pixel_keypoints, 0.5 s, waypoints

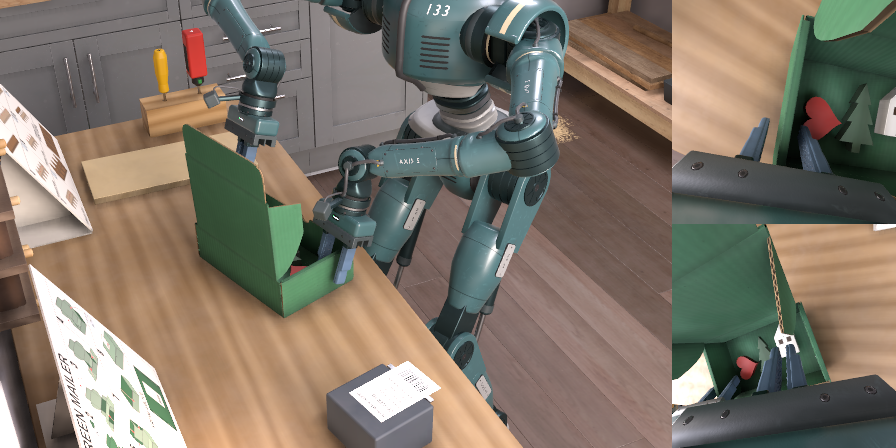R -175 -88 1773, -23 94 26, -55 -35 76, 8. L -9 84 1731, -25 90 35, -63 -42 65, 40. Base. Camera 1877, -2 -83 -56

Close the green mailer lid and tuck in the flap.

R427280463407382456413371478 L519446469485513485522557469 B500500500
